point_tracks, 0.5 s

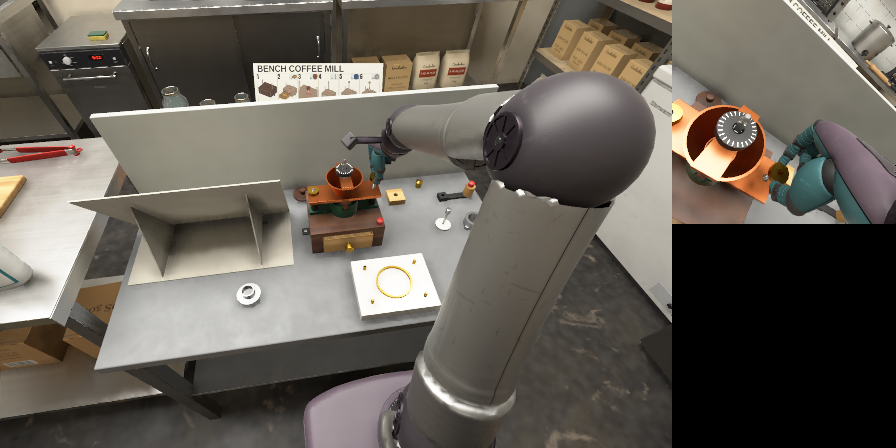R 98 -123 793, 0 64 77, -14 -76 64, 11, tips 15 28 124, 15 64 125, 6 44 64, -9 41 58, -21 40 52. Base. Head -9 50. Camera 1482, 0 -64 -77
0: (379.5, 131.9, 0.701)
1: (376.0, 177.8, 0.783)
2: (373.1, 169.5, 0.803)
3: (0.015, 0.028, 0.124)
4: (0.015, 0.064, 0.125)
5: (0.006, 0.044, 0.064)
6: (-0.009, 0.041, 0.058)
7: (-0.021, 0.040, 0.052)
base: (0.000, 0.000, 0.000)
head: (-0.156, 0.873)

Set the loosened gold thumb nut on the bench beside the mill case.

0: (401.3, 141.5, 0.700)
1: (394.8, 184.8, 0.786)
2: (392.7, 179.4, 0.798)
3: (0.017, 0.046, 0.118)
4: (0.018, 0.046, 0.119)
5: (0.006, 0.045, 0.063)
6: (-0.010, 0.043, 0.056)
7: (-0.022, 0.042, 0.051)
